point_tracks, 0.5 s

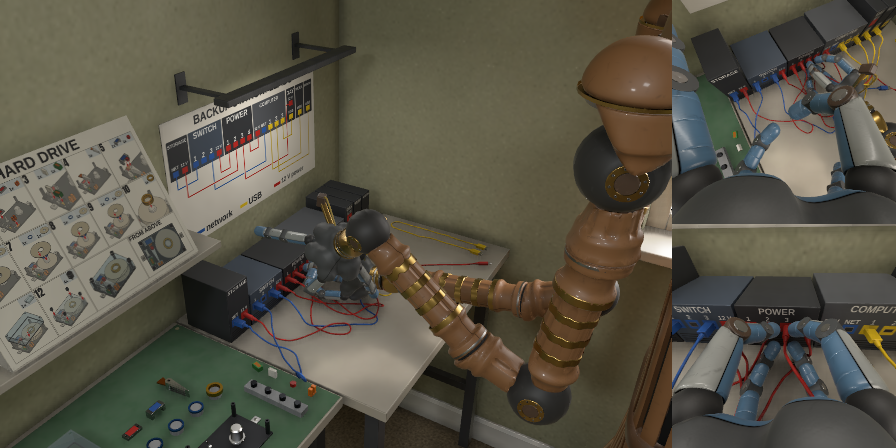R -60 123 1734, -86 -6 50, 45 34 82, 23, tips 0 -22 179, 22 0 179, 0 21 179, -22 0 179. L -46 90 1452, -37 27 89, 37 -83 41, 24, tips 0 22 163, 146 0 157, 0 -22 163, -146 0 157. Base. Camera 1011, 0 -87 -49
0: (352.2, 273.8, 1.674)
1: (308.4, 267.1, 1.716)
2: (316.3, 271.7, 1.752)
3: (0.000, -0.022, 0.179)
4: (0.022, 0.000, 0.179)
5: (0.000, 0.021, 0.179)
6: (-0.022, 0.000, 0.179)
10: (334.3, 251.1, 1.346)
11: (318.3, 255.1, 1.461)
12: (310.6, 272.3, 1.443)
13: (0.000, 0.022, 0.163)
14: (0.146, 0.000, 0.157)
15: (0.000, -0.022, 0.163)
16: (-0.146, 0.000, 0.157)
base: (0.000, 0.000, 0.000)

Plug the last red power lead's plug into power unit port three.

0: (354.0, 273.6, 1.671)
1: (310.0, 266.8, 1.712)
2: (318.1, 271.6, 1.749)
3: (0.000, -0.021, 0.179)
4: (0.021, 0.000, 0.179)
5: (0.000, 0.024, 0.180)
6: (-0.024, 0.000, 0.180)
10: (334.3, 251.1, 1.346)
11: (318.3, 255.0, 1.462)
12: (310.5, 272.4, 1.443)
15: (0.000, -0.023, 0.162)
16: (-0.145, 0.000, 0.158)
